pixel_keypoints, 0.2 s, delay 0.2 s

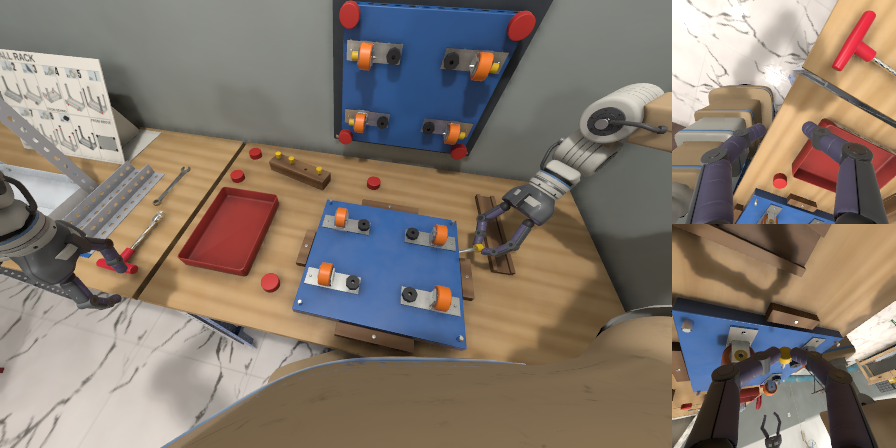R 324 46 536, -50 74 45, 24 62 -75, 9, tips 0 -11 144, 0 14 146. L -393 104 433, 0 58 81, -30 -78 55, 42, tips 0 30 146, 0 -29 147. Base. Camera 553, 0 -58 -81

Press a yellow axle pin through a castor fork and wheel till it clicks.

R690467500641525494647535506t500537473i500445448 L217535502284560505276611498i500499500 B537566383
